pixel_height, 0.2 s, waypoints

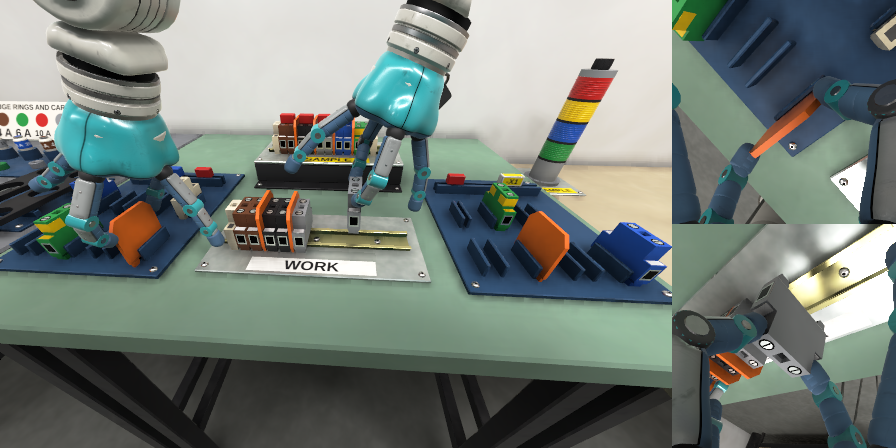R 25 130 253, -34 94 2, 2 3 -100, 33, tips 0 -23 122, 76 0 122, 0 24 122, -76 0 122. L -229 156 226, -37 93 2, 7 1 100, 51, tips 0 32 122, 90 0 114, 0 -33 122, -93 0 111. Base. Head 7 36. Camera 207, 0 59 81, 100 0 0

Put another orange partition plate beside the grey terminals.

R329193068497497502486t500529481i500500500m500457467r500500500 L131217051500500500485t500465481i497500502m500545471r505500504 B500500500
